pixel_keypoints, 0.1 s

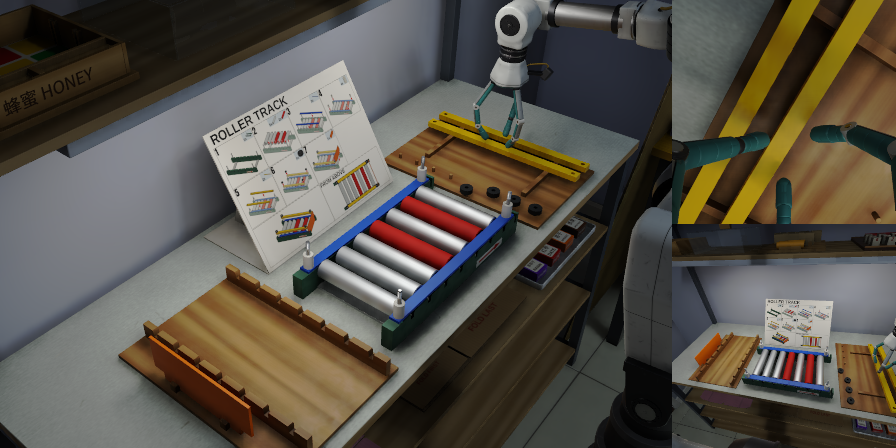R 394 -209 1801, 1 79 61, -64 47 -61, 49, tips 0 -22 199, 31 18 199, -31 17 199. Base. Camera 1815, -1 -79 -61

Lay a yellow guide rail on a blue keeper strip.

R668306503670364504654383502t500500500i499500499m500500500 B500500500
